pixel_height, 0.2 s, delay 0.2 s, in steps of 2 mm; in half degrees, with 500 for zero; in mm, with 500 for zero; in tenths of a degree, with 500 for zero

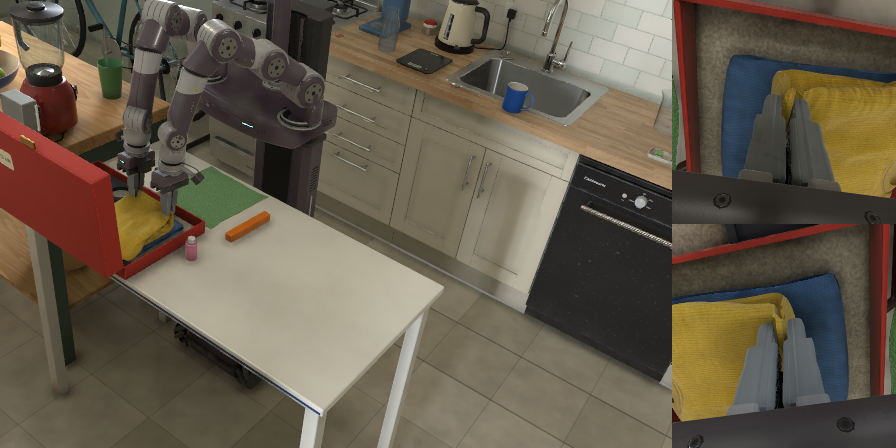R -432 1154 1690, -5 100 -6, 59 8 80, 8. L -326 1154 1615, -6 100 -8, -59 -10 -80, 7. Base. Camera 2048, 7 58 81, 99 -12 0

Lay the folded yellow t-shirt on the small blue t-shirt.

R140194435507500495499 L172212435508500495497 B500500500
